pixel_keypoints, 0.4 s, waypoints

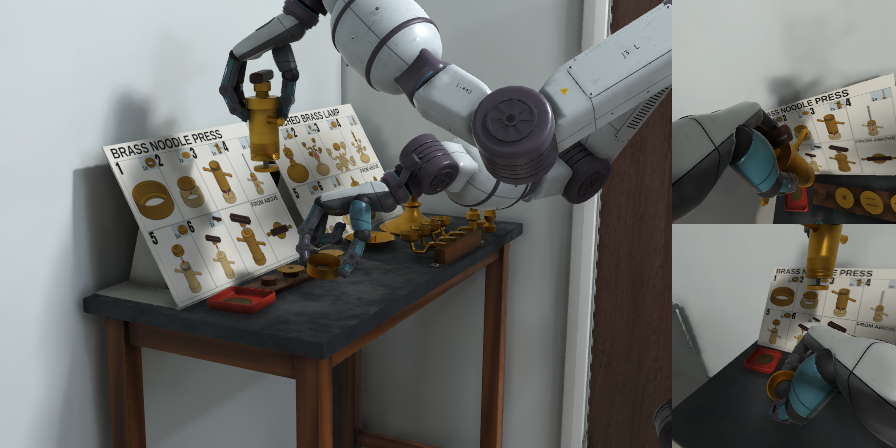R -22 62 1611, -34 91 -22, -90 -25 34, 36, tips 22 17 153, 22 90 154, 9 56 79. L -130 -199 1629, 0 98 22, 100 1 -6, 43, tips 22 -22 153, 30 -87 155, 6 -85 155. Camera 480, 0 -98 -22

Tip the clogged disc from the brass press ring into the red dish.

R523492521513583508492578508t501523497i503479495m500500500 L425221499440326500412326499t502471493i499520495m501512496
